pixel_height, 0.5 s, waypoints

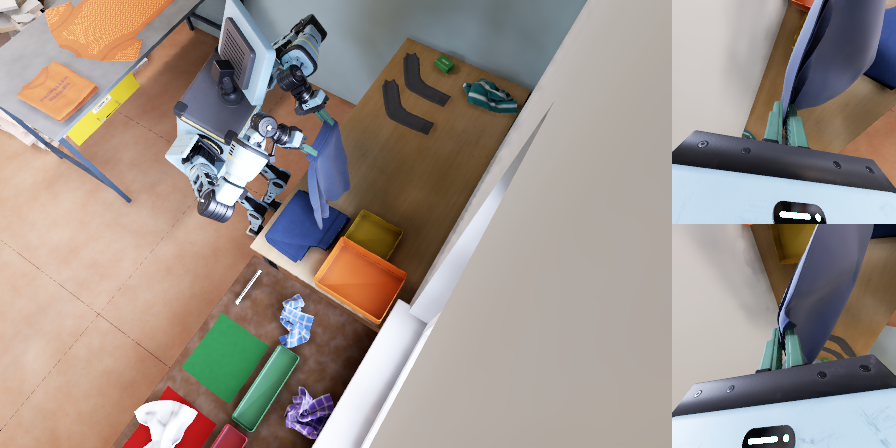R -118 1214 786, 68 73 -3, -65 62 45, 7. L -61 1213 912, 58 76 -29, -73 65 22, 6. Base. Camera 1725, -3 92 39, 100 3 0

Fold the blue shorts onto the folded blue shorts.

R311151512500500500499 L328121512500500500498 B495434512
